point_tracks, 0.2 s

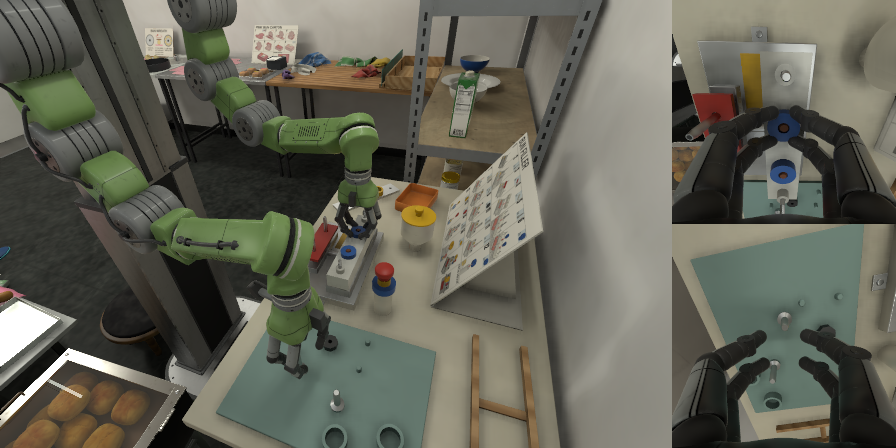R -59 225 590, 5 78 62, 49 -56 67, 37, tips 18 -27 147, 18 26 147, -18 26 147, -18 -26 146. L 58 14 846, 5 78 62, 93 19 -31, 10, tips 19 13 146, 18 -14 145, -18 -15 146, -18 13 145. Camera 633, -5 -78 -62
0: (293.5, 307.8, 0.515)
1: (292.7, 363.3, 0.571)
2: (310.5, 337.3, 0.609)
3: (0.018, -0.027, 0.147)
4: (0.018, 0.026, 0.147)
5: (-0.018, 0.026, 0.147)
6: (-0.018, -0.026, 0.146)
10: (357.4, 188.5, 0.772)
11: (363.3, 229.7, 0.841)
12: (352.0, 227.4, 0.851)
13: (0.019, 0.013, 0.146)
14: (0.018, -0.014, 0.145)
15: (-0.018, -0.015, 0.146)
16: (-0.018, 0.013, 0.145)

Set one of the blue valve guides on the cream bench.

0: (293.5, 307.8, 0.515)
1: (292.7, 363.4, 0.571)
2: (310.5, 337.2, 0.609)
3: (0.018, -0.026, 0.147)
4: (0.018, 0.027, 0.147)
6: (-0.018, -0.025, 0.147)
10: (357.2, 183.8, 0.764)
11: (361.3, 225.3, 0.835)
12: (353.7, 223.8, 0.841)
13: (0.019, 0.003, 0.142)
14: (0.018, -0.001, 0.140)
15: (-0.018, -0.001, 0.140)
16: (-0.018, 0.001, 0.140)
